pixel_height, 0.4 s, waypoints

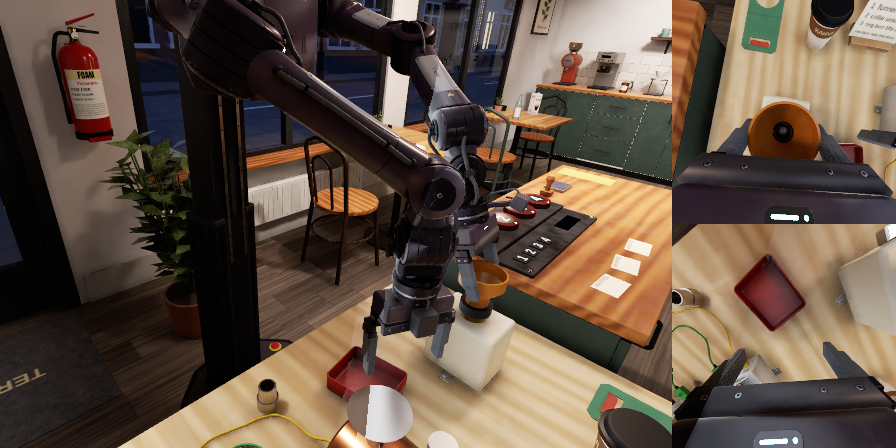R 128 453 464, 0 100 0, 94 0 33, 110. L 288 401 598, 30 92 -26, -66 0 -75, 84. Base. Camera 595, 2 44 90, 100 -5 0

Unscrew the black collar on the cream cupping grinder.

R403355142 L484272214500500500494 B500500500
